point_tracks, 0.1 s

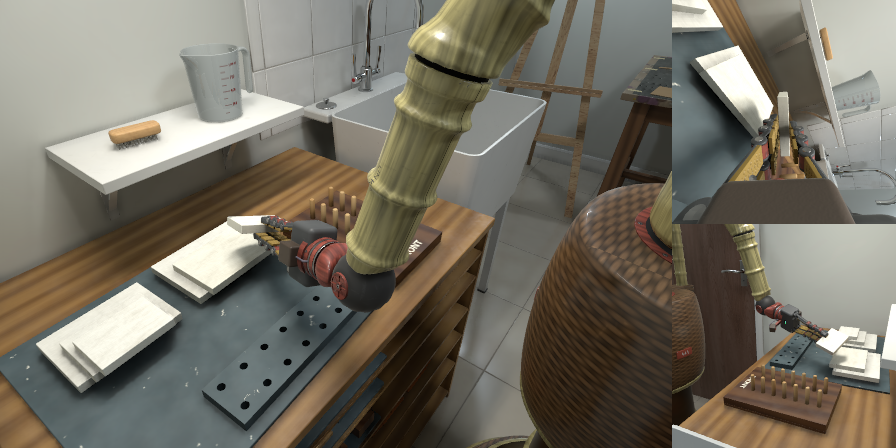R -122 10 764, -57 -23 79, 10 -97 -21, 15. Base. Camera 1310, -1 -83 -56
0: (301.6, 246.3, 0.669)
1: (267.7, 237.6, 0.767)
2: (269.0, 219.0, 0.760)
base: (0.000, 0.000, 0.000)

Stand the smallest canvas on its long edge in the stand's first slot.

0: (301.9, 235.4, 0.659)
1: (278.0, 224.7, 0.766)
2: (281.1, 214.3, 0.764)
